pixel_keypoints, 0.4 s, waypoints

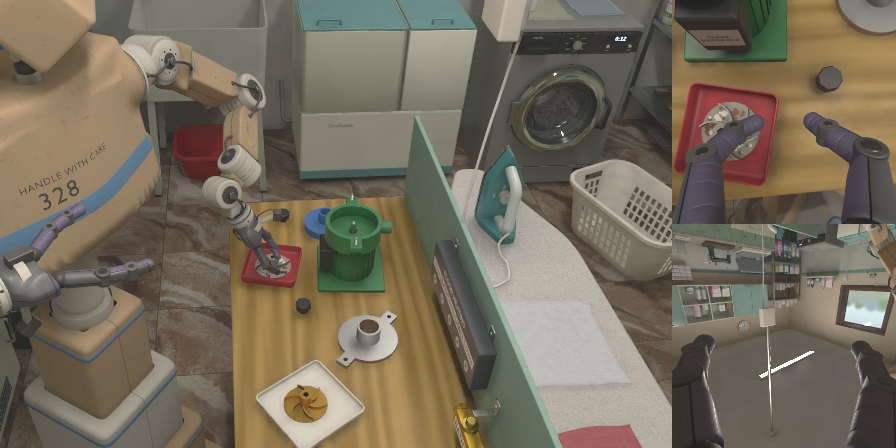R -297 19 916, 66 -39 64, -74 -48 47, 126, tips 0 -74 146, 0 74 147. L -143 90 1667, 45 67 59, 7 63 -77, 37, tips 0 27 146, 0 -27 147. Base. Camera 1226, 5 -77 -63

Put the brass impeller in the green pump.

R187583499 L422563422449635416454604422t500501500i500500500 B500500500
